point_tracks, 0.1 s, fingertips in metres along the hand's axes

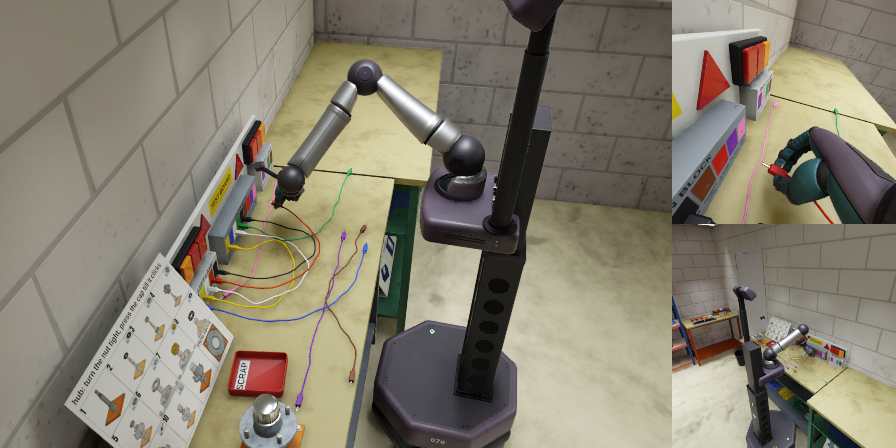R -184 -67 1910, -38 64 66, 30 -59 75, 7, tips 14 36 124, 23 59 125, 6 59 124, -10 43 56, -22 42 51. Base. Camera 2070, 0 -78 -62
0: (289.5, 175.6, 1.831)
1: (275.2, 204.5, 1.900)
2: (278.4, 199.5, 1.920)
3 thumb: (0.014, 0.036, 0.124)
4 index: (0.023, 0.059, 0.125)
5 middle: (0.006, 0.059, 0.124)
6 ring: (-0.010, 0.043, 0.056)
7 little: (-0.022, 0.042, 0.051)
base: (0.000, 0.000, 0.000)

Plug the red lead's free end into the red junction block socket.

0: (279.9, 179.8, 1.848)
1: (265.4, 208.0, 1.916)
2: (267.2, 204.3, 1.932)
3 thumb: (0.017, 0.057, 0.116)
4 index: (0.022, 0.048, 0.121)
5 middle: (0.006, 0.050, 0.120)
7 little: (-0.021, 0.041, 0.052)
